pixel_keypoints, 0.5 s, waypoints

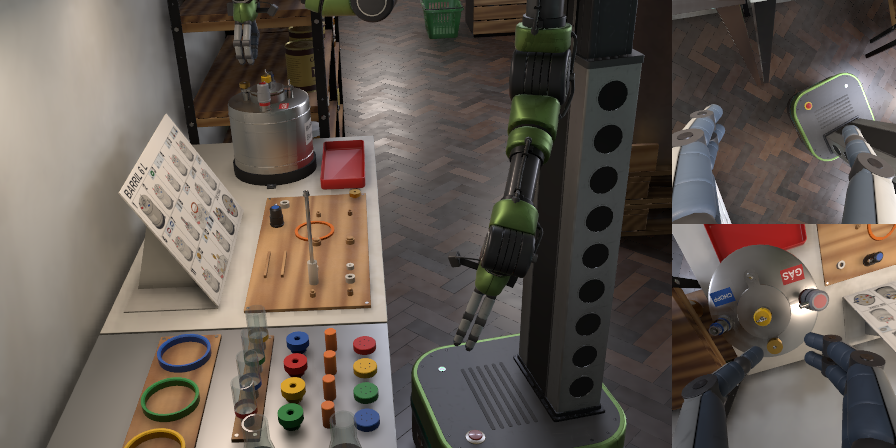R -218 -427 1991, 5 91 41, -21 41 -89, 45, tips 0 -31 145, 12 30 146, -12 30 146. L 258 169 1471, -20 74 65, 35 -56 75, 126, tips 0 75 145, 12 -74 147, -12 -74 147. Base. Camera 868, -6 -88 -47

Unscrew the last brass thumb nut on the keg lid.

R404205521416271519399279524t500500500i500500500m500501500 L657566500644597500627672500 B500500500
